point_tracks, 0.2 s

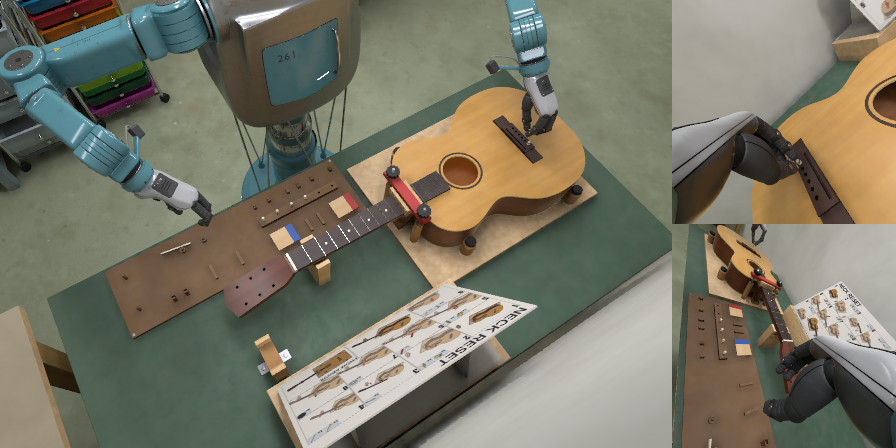R -301 -21 999, 0 45 89, 95 29 -14, 41, tips 15 19 125, 24 74 126, 6 74 125. L 465 -229 1156, 5 51 86, -52 -72 46, 0, tips 15 -40 124, 24 -54 125, 7 -53 124. Base. Camera 1089, 0 -45 -89
0: (172.5, 182.3, 0.892)
1: (176.5, 208.7, 1.004)
2: (202.9, 217.0, 0.995)
3: (0.015, 0.019, 0.125)
4: (0.024, 0.074, 0.126)
5: (0.006, 0.074, 0.125)
10: (545.3, 90.0, 1.053)
11: (526.0, 124.9, 1.160)
12: (531.9, 130.2, 1.151)
13: (0.015, -0.040, 0.124)
14: (0.024, -0.054, 0.125)
15: (0.007, -0.053, 0.124)
base: (0.000, 0.000, 0.000)

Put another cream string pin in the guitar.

10: (546.0, 90.3, 1.054)
11: (525.7, 125.2, 1.161)
12: (531.6, 130.5, 1.152)
13: (0.014, -0.043, 0.123)
14: (0.024, -0.052, 0.125)
15: (0.007, -0.051, 0.124)
